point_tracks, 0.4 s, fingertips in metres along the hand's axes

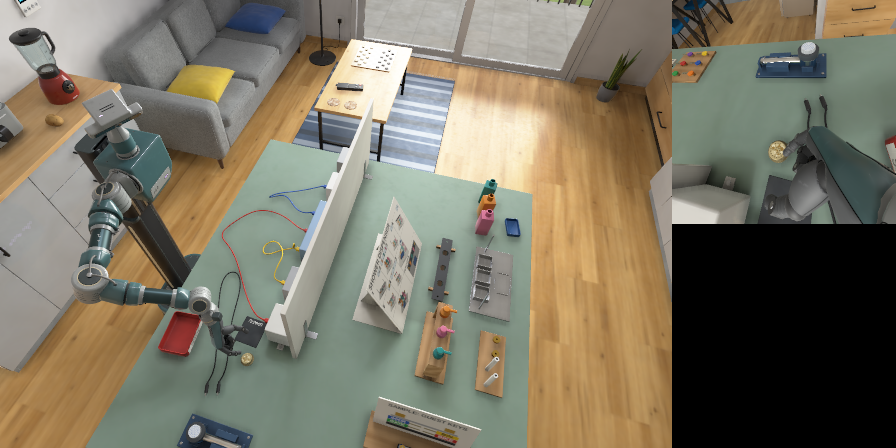R -331 413 1406, 71 33 62, -33 94 -12, 40, tips 15 9 124, 15 84 126, 7 43 74, -10 40 66, -22 39 60. Base. Camera 2289, -1 -60 -80
0: (209.7, 335.5, 1.331)
1: (243.6, 332.6, 1.409)
2: (237.5, 349.1, 1.402)
3 thumb: (0.015, 0.009, 0.124)
4 index: (0.015, 0.084, 0.126)
5 middle: (0.007, 0.043, 0.074)
6 ring: (-0.010, 0.040, 0.066)
7 little: (-0.022, 0.039, 0.060)
base: (0.000, 0.000, 0.000)

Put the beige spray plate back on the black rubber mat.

0: (210.7, 331.3, 1.333)
1: (241.1, 341.0, 1.407)
2: (231.6, 356.6, 1.379)
3 thumb: (0.015, 0.009, 0.125)
4 index: (0.015, 0.085, 0.126)
7 little: (-0.021, 0.039, 0.060)
